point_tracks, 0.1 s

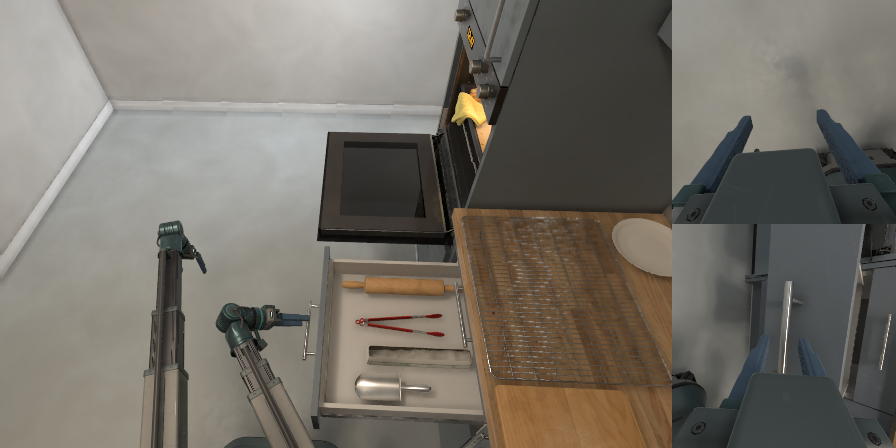R -107 305 1291, 82 16 56, 55 -50 -66, 36. L -543 174 1548, 2 63 78, 100 3 -5, 80. Camera 1854, -1 -63 -77
0: (266.6, 318.6, 1.224)
1: (296.8, 322.7, 1.310)
2: (305.6, 316.7, 1.273)
10: (181.5, 250.6, 1.455)
11: (204.4, 269.4, 1.546)
12: (178.4, 268.4, 1.551)

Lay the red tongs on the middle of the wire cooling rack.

0: (260.6, 319.3, 1.219)
1: (292.5, 322.9, 1.302)
2: (300.5, 316.5, 1.263)
